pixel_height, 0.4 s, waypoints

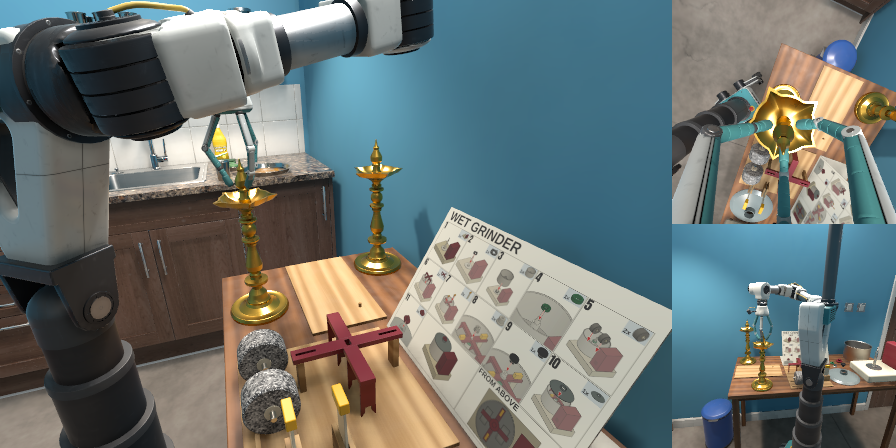R -216 178 785, 0 100 -1, 99 0 15, 40, tips 0 -26 199, 23 14 199, -23 13 200. Base. Camera 509, -2 35 94, 100 5 0

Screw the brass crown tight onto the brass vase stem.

R242180331500387501501t500500500i500500500m500500500 B500500500
